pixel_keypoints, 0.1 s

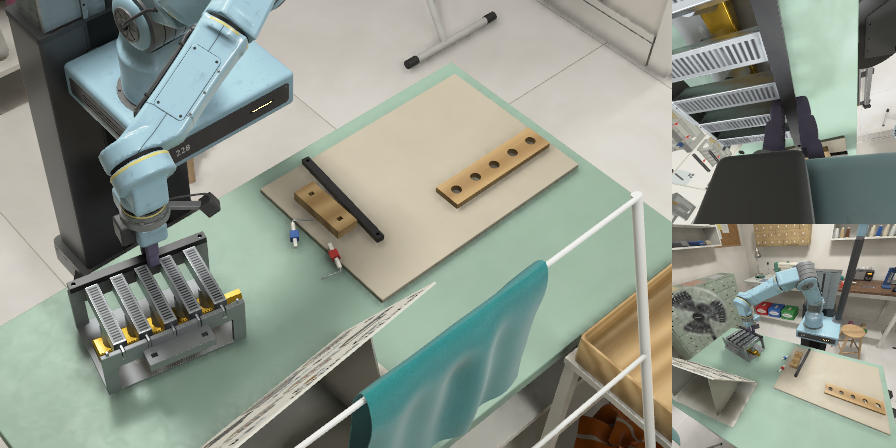R -268 46 1623, -3 66 75, -49 -67 57, 13. Camera 1369, 3 -66 -75

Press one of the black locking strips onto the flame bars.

R309470505319560507314546502
